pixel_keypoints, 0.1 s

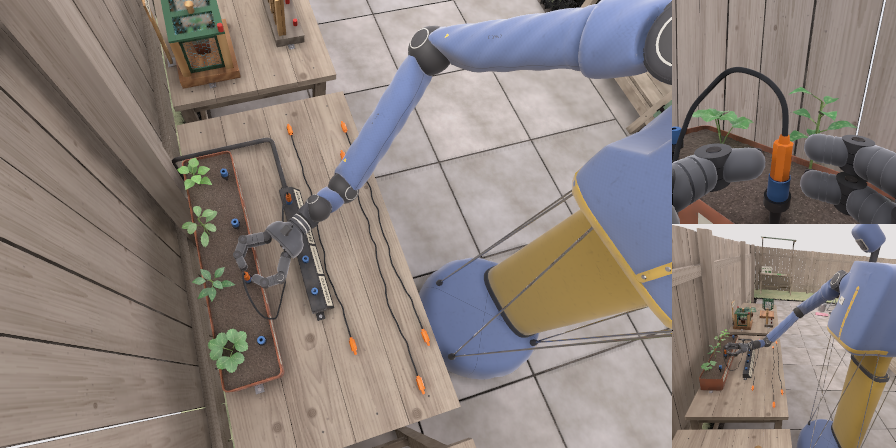R -230 130 1028, -68 66 -30, -72 -67 18, 28, tips 0 -26 158, 15 24 160, -15 24 160. Base. Camera 1170, 5 -37 -93

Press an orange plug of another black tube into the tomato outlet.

R456511497430567500418551498t500501500i500500500m500501500 B500500500
